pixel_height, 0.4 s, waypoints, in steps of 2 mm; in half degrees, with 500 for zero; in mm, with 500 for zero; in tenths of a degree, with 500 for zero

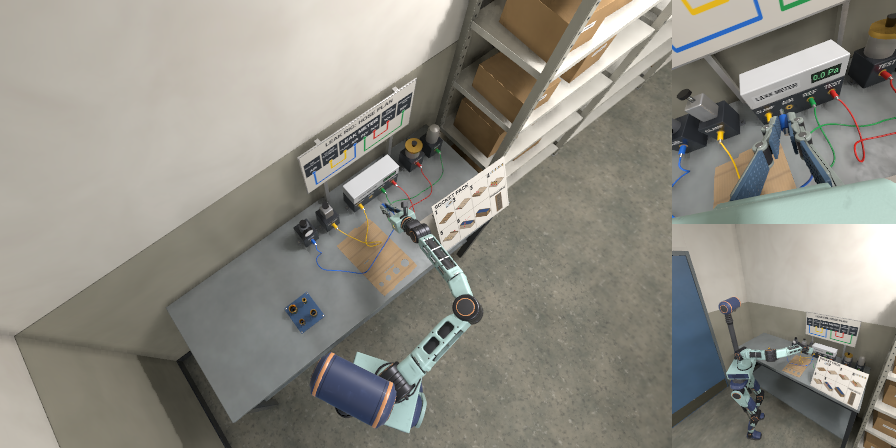R 130 1675 766, -42 59 69, 86 1 51, 15. Base. Camera 2737, -5 92 38, 100 6 0

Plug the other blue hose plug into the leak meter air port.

R379203487501494500485 B500500500
